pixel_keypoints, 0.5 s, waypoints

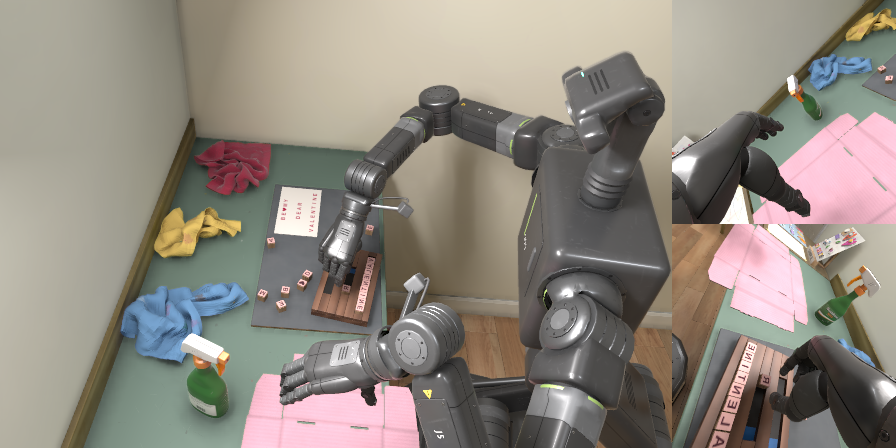R 15 113 1234, -9 71 69, -41 61 -68, 15, tips 15 26 124, 16 68 125, 7 43 74, -10 40 66, -21 39 59. L -7 240 812, -8 71 70, 97 21 -10, 96, tips 15 12 123, 21 -106 124, 4 -106 125, -13 -107 122, -28 -104 102. Base. Camera 1014, 8 -71 -70

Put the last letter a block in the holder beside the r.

R483493526486547518474550532t500500500i500499500m500500500r500500500l500499499 L501675500533758500456730500 B500500500
